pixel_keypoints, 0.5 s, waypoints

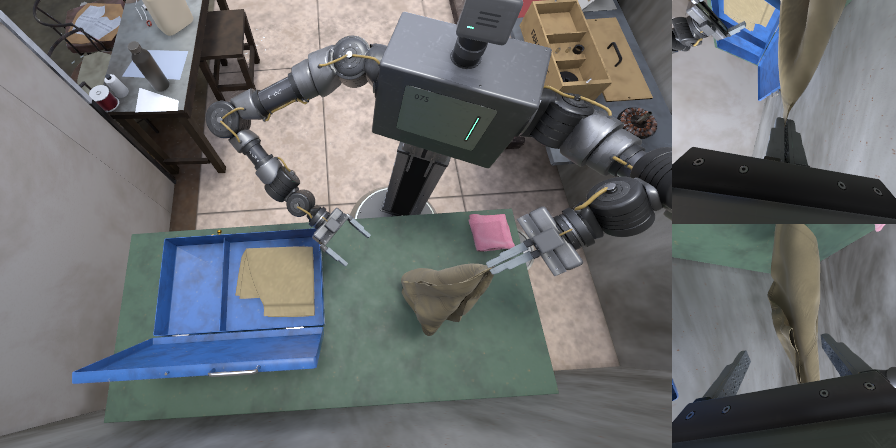R 57 72 1005, 77 64 2, 62 -74 25, 99. L 296 78 629, -76 50 42, 40 86 -32, 2. Base. Camera 1333, -3 -34 -94

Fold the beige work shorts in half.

R489495509507558504532513503 L711510505655574497649563494 B500500500
